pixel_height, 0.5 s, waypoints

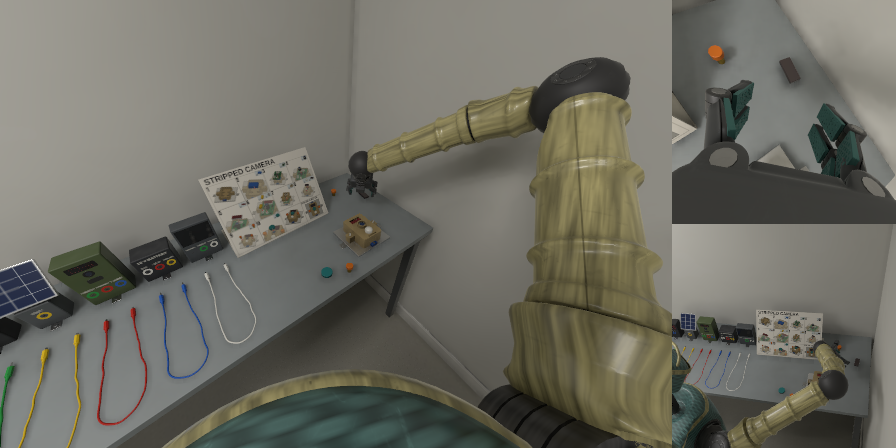R 111 535 815, 12 80 58, 98 0 -19, 82. Base. Head -14 42. Camera 652, 0 67 74, 100 0 0

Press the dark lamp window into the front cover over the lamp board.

R365180108501569500500 B500500500
